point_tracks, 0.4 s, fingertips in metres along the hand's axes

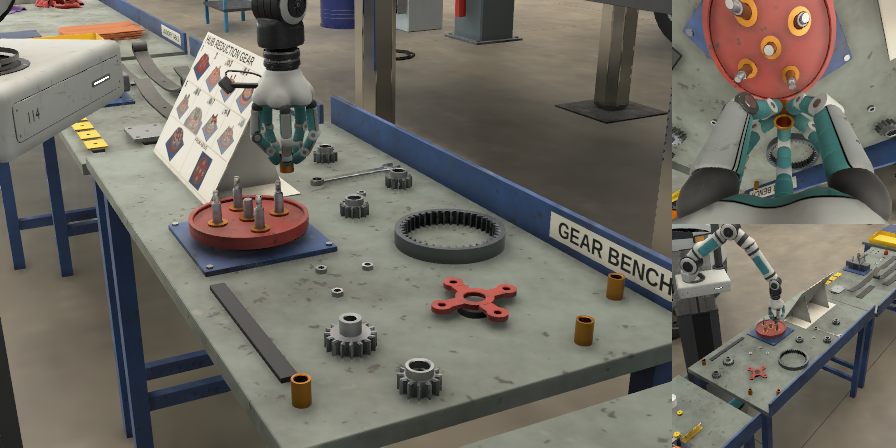R -84 -115 1478, 2 93 37, 92 -17 37, 18, tips 0 -17 146, 16 -5 145, 10 14 146, -10 14 146, -16 -5 146. Base. Camera 584, -2 -93 -37
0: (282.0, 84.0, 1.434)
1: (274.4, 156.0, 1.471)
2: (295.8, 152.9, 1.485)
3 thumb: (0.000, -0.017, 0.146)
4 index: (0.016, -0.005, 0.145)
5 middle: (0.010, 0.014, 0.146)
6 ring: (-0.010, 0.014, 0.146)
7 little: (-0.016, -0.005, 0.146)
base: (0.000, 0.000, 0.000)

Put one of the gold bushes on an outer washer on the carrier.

0: (272.2, 88.3, 1.452)
1: (268.8, 158.7, 1.492)
2: (281.8, 156.8, 1.501)
3 thumb: (0.000, -0.006, 0.140)
4 index: (0.003, -0.001, 0.138)
5 middle: (-0.001, 0.004, 0.138)
6 ring: (0.000, 0.003, 0.138)
7 little: (-0.002, -0.001, 0.137)
